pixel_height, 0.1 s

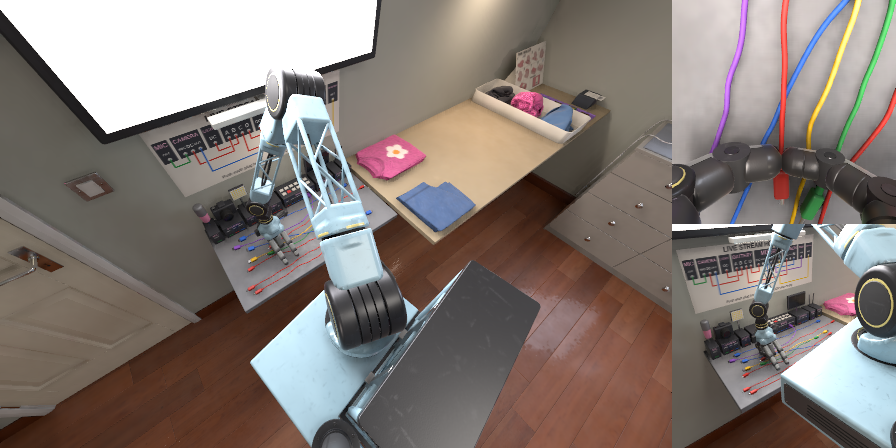R -280 987 601, 5 100 -5, 68 -7 -73, 0, tips 0 -14 158, 30 119 161, 0 7 160, -30 122 160. Base. Camera 994, 0 81 59, 100 0 0

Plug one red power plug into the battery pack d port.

R275242006t500504498i500495504m500493496r500497502 B500500500
